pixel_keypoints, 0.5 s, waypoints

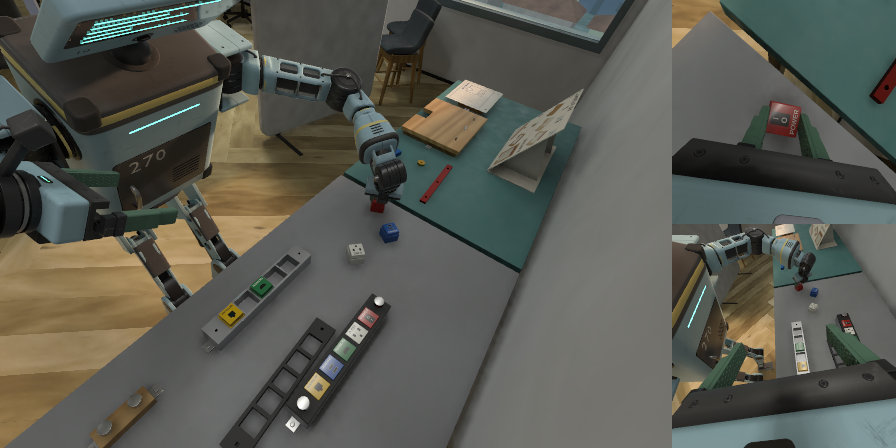R -269 -37 455, 40 -11 91, 84 44 -32, 110. L 145 -86 1125, -2 24 97, 99 17 -2, 39. Base. Camera 805, 10 -67 -74

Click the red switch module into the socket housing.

L549430477551453478537448480
